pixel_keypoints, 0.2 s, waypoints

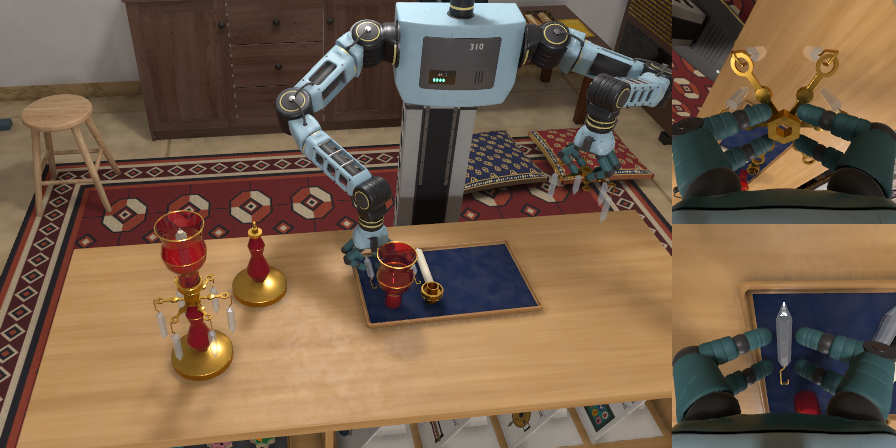R 82 105 1635, 0 78 62, 99 -9 11, 20, tips 19 -18 109, 19 18 109, -19 18 109, -19 -18 109. L 591 -114 1571, 0 78 63, 72 44 -54, 21, tips 19 19 109, 19 -19 109, -19 -19 109, -19 19 109. Base. Camera 1118, 1 -78 -62

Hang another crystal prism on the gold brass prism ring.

R533515508525571507538569507i500501500m500500500r500500500 L758362500751430502741423497t500492494i501512491m501512491r501487491 B500500500
